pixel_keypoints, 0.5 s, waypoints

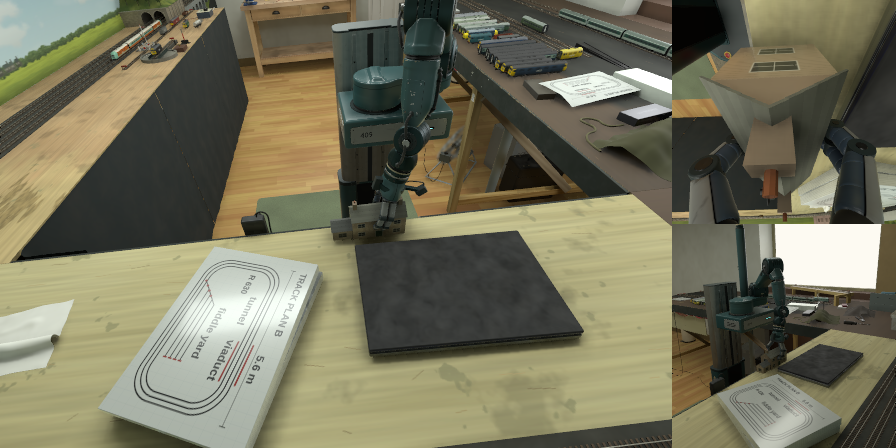R 107 -19 831, -24 73 64, 10 68 -73, 57, tips 0 -39 122, 10 33 123, -10 33 123. Camera 609, -7 -72 -69

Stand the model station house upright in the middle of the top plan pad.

R556401441536452442541476452t500519498i500486498m500486498
